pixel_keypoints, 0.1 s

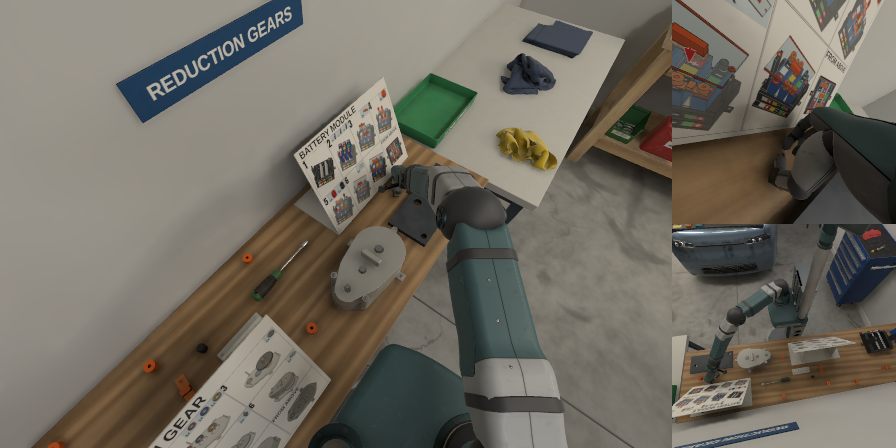R 202 -121 1057, 0 49 87, 1 -87 49, 5, tips 18 32 107, 18 62 108, 6 43 74. Base. Head 38 59. Camera 841, 0 -51 -86

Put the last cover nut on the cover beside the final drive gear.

R563413500557449503556445498t500505500i501495500m500500500 B500500500
